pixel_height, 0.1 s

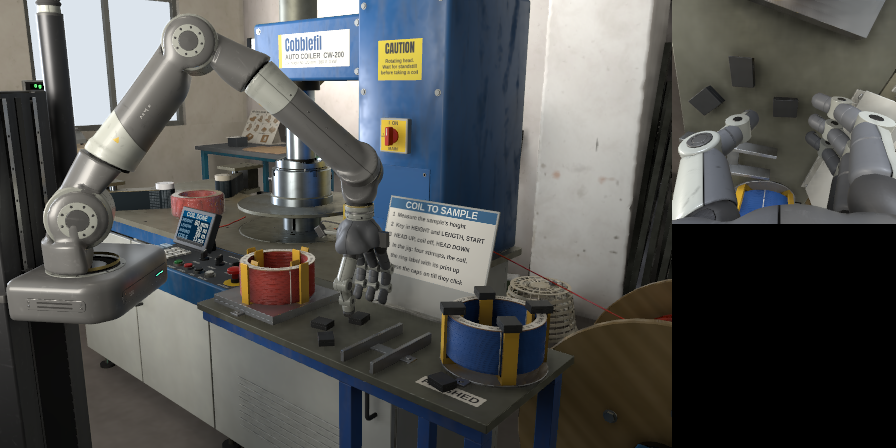R 48 444 1199, 1 100 2, 51 -2 86, 68, tips 0 -47 176, 30 45 178, 0 45 178, -30 44 178. Base. Camera 496, 0 23 97, 100 1 0

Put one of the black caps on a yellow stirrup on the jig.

R359298050500500500499t500502500i500498500m500498500r500498500 B500500500
